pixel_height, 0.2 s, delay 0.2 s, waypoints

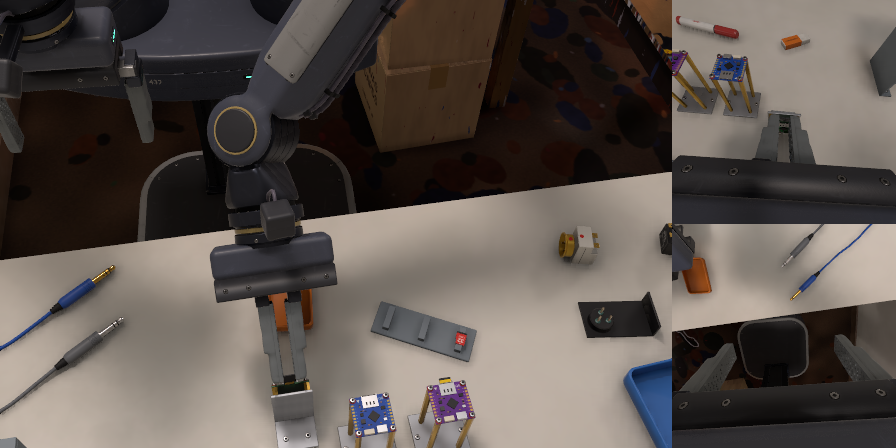R -235 483 459, 0 100 0, -99 0 -11, 110. L -40 620 287, 14 64 -76, -98 0 -18, 10. Camera 693, 1 81 59, 100 -1 0

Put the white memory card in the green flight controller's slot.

R079131211 L287363077504500501498
